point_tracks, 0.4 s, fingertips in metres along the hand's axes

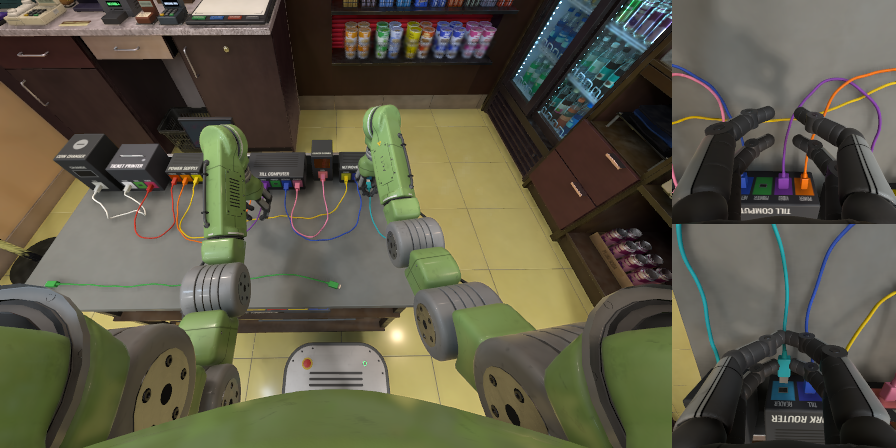R 114 -117 814, 0 53 85, -100 6 -4, 0, tips 19 -3 146, 18 5 146, -18 12 146, -18 -13 145. L -243 -36 737, 0 54 84, -100 1 -1, 21, tips 18 18 147, 18 -18 147, -18 -19 146, -18 19 147. Base. Head 0 58. Camera 676, 0 -53 -85
0: (373.7, 161.8, 0.712)
1: (371.8, 188.1, 0.814)
2: (365.9, 188.4, 0.813)
3 thumb: (0.019, -0.003, 0.146)
4 index: (0.018, 0.005, 0.146)
5 middle: (-0.018, 0.012, 0.146)
6 ring: (-0.018, -0.013, 0.145)
10: (242.7, 184.4, 0.636)
11: (248.6, 211.1, 0.737)
12: (262.0, 210.9, 0.737)
13 thumb: (0.018, 0.018, 0.147)
14 index: (0.018, -0.018, 0.147)
15 middle: (-0.018, -0.019, 0.146)
16 ring: (-0.018, 0.019, 0.147)
base: (0.000, 0.000, 0.000)
head: (0.000, 1.012)

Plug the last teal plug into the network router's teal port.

0: (372.9, 161.8, 0.717)
1: (371.2, 187.8, 0.820)
2: (365.3, 187.9, 0.820)
3 thumb: (0.019, 0.027, 0.124)
4 index: (0.018, -0.036, 0.113)
5 middle: (-0.018, -0.029, 0.117)
6 ring: (-0.018, 0.028, 0.117)
10: (242.6, 184.5, 0.636)
11: (248.4, 211.2, 0.737)
12: (262.0, 211.0, 0.737)
14 index: (0.018, -0.019, 0.147)
15 middle: (-0.018, -0.019, 0.147)
head: (-0.003, 1.011)
